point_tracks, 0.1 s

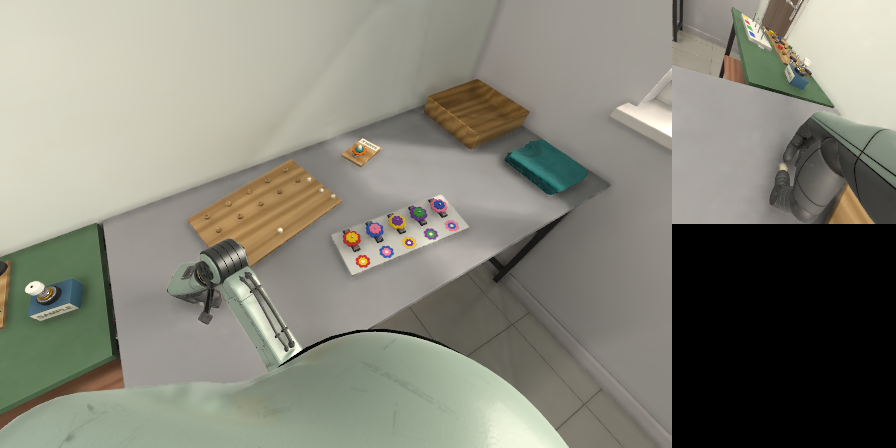R -341 200 767, 0 59 81, -98 -18 13, 7, tips 22 37 129, 24 75 131, 8 52 89, -13 48 80. Base. Head 24 54. Camera 741, 0 -59 -81
0: (182.7, 280.8, 0.669)
1: (206.9, 302.0, 0.765)
2: (197.1, 299.8, 0.768)
3: (0.022, 0.037, 0.129)
4: (0.024, 0.075, 0.131)
5: (0.008, 0.052, 0.089)
6: (-0.013, 0.048, 0.080)
base: (0.000, 0.000, 0.000)
head: (0.420, 0.944)

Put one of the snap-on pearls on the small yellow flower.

0: (182.7, 280.8, 0.669)
1: (206.0, 301.8, 0.765)
2: (197.9, 300.0, 0.768)
3: (0.022, 0.040, 0.129)
4: (0.025, 0.070, 0.131)
6: (-0.013, 0.048, 0.079)
